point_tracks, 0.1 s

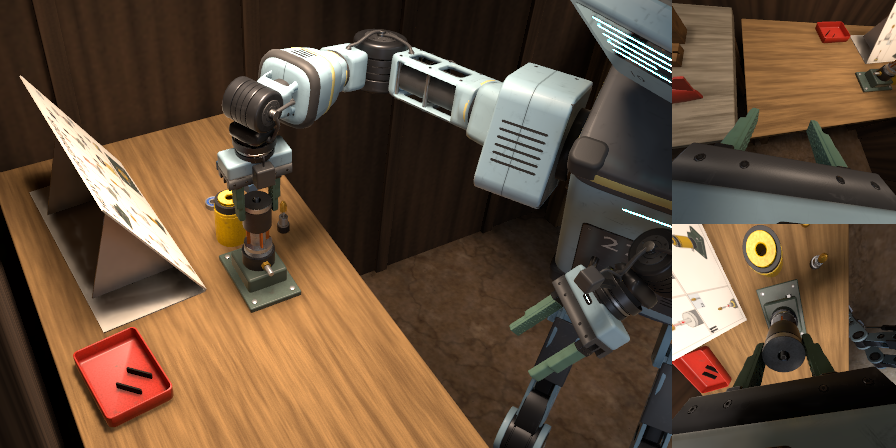R -134 -28 1350, -4 73 68, 88 -29 36, 49. L 264 169 1085, -73 58 37, -16 -67 72, 68. Base. Camera 1078, 4 -73 -68
0: (253.8, 149.9, 1.268)
1: (237.0, 212.1, 1.338)
2: (274.7, 200.4, 1.363)
10: (604.3, 299.9, 1.040)
11: (518.2, 322.9, 1.117)
12: (540.2, 373.7, 1.053)
base: (0.000, 0.000, 0.000)

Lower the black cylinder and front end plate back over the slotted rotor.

0: (253.7, 150.4, 1.269)
1: (239.7, 211.6, 1.340)
2: (272.0, 201.5, 1.362)
10: (604.6, 299.9, 1.040)
11: (518.4, 322.9, 1.116)
12: (540.4, 373.7, 1.053)
